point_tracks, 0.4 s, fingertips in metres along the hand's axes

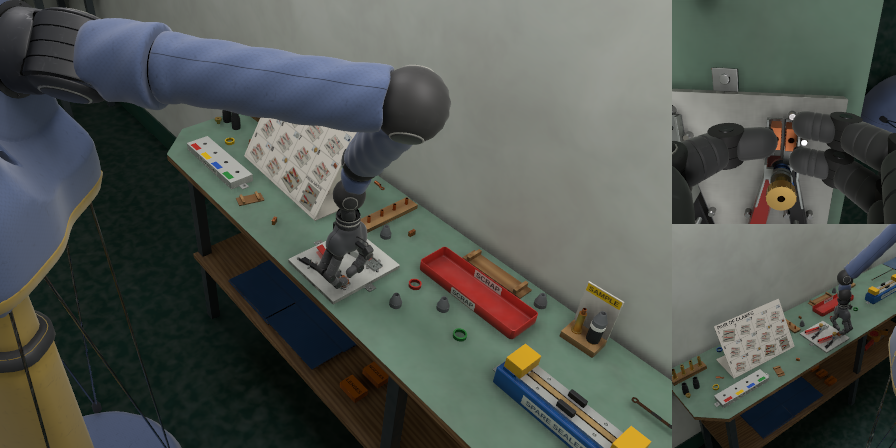R 23 138 1619, -3 78 62, -80 36 -49, 10, tips 0 -17 158, 15 16 161, -15 16 160. Base. Camera 1163, 2 -78 -63
0: (345.9, 241.0, 1.544)
1: (348.6, 274.4, 1.626)
2: (339.5, 279.0, 1.612)
3 thumb: (0.000, -0.017, 0.158)
4 index: (0.015, 0.016, 0.161)
5 middle: (-0.015, 0.016, 0.160)
base: (0.000, 0.000, 0.000)

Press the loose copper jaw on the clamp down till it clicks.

0: (349.6, 245.2, 1.551)
1: (352.1, 278.2, 1.633)
2: (342.9, 282.9, 1.618)
